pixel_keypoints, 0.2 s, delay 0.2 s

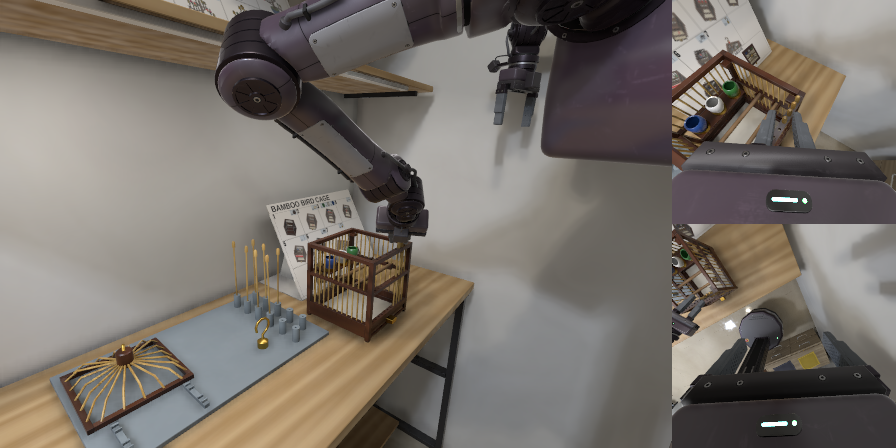R 463 -269 869, -4 96 27, 86 -10 50, 110. L 157 36 827, 11 44 89, 98 9 -16, 24. Base. Camera 487, 4 -96 -27

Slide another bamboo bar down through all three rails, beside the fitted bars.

R683271498 L537475460540510471523510463 B500500500
